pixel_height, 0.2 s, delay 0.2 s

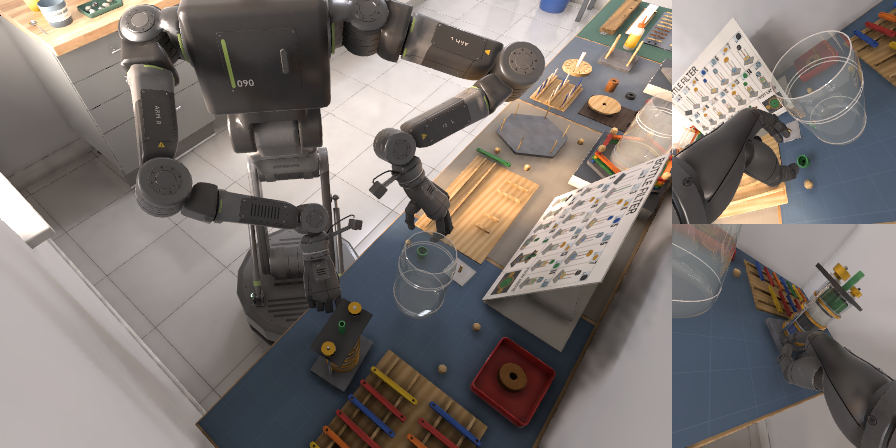R -24 883 428, 5 98 -19, 23 -20 -95, 0, tips 32 78 95, 28 110 121, 6 40 64, -10 37 59, -22 37 54. L 188 762 563, 0 100 -1, -85 0 53, 42, tips 15 -18 125, 24 -75 125, 6 -75 125, -9 -40 66, -21 -39 59. Base. Camera 893, -1 79 61, 100 2 0

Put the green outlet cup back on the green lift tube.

R331308005503500501500t500500500i500491503m500500501r500500500l500500501 L421243058500489499499t500500500i500500500r500500500l500500500 B500500500
